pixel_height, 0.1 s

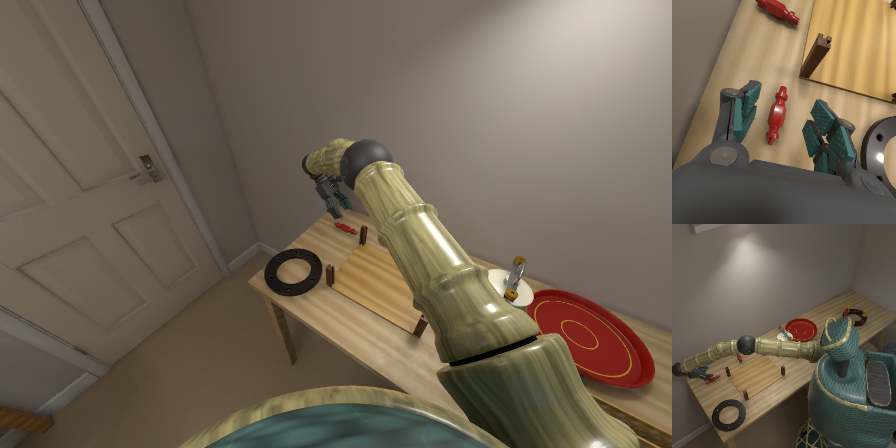R 27 587 790, 55 77 -34, -56 4 -83, 66. Base. Head -8 40. Camera 700, 0 64 76, 100 0 0

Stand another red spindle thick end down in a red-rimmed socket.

R341213090492499495500
